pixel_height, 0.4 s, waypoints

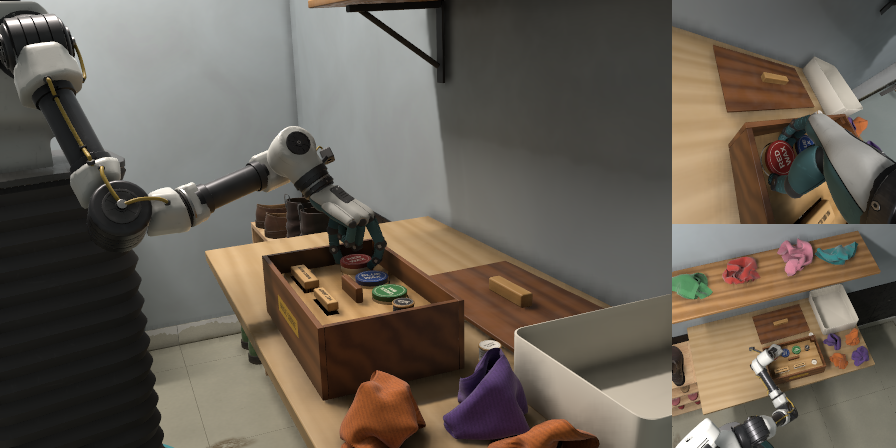R 14 383 1119, 1 100 0, 91 0 -42, 49, tips 15 15 124, 24 79 125, 6 79 125, -10 43 56, -22 42 51. Base. Camera 476, -2 27 96, 100 6 0

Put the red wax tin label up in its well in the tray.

R355260088500500500485t501513498i498492499m500492498r500500500l500500500
